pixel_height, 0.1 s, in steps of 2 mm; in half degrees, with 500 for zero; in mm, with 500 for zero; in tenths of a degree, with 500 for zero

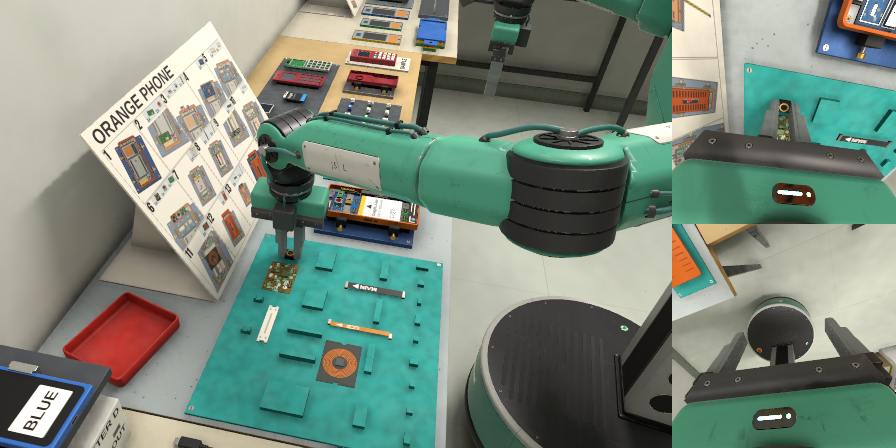R 353 447 1028, 0 100 0, 34 0 94, 110. L -43 584 629, 0 100 1, 98 1 -19, 15. Base. Camera 1406, 4 64 77, 100 -6 0

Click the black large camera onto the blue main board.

R493077479500500500500 L290243417500500500485 B500500500
